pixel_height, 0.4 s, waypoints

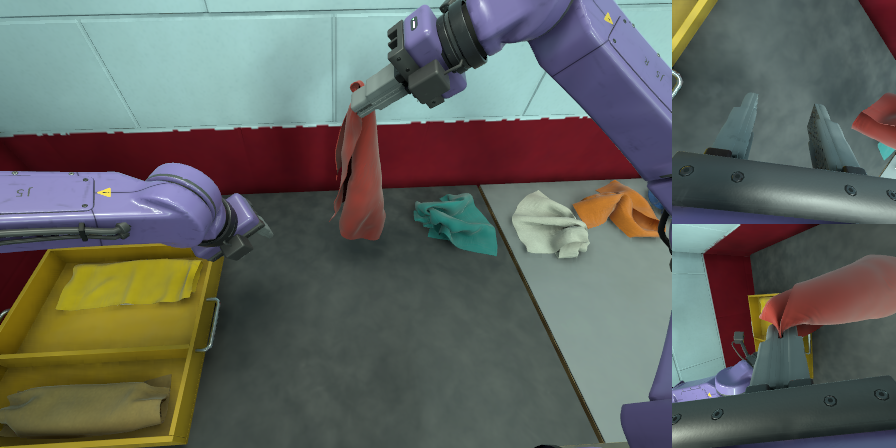R 37 229 395, -72 66 21, 69 71 13, 3. L -148 443 316, 13 90 42, 82 -34 47, 51. Base. Head -3 52. Camera 642, 0 78 62, 100 0 0

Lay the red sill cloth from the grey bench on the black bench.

R359093414500500500502 L262234199520524510500 B500500500 E500500
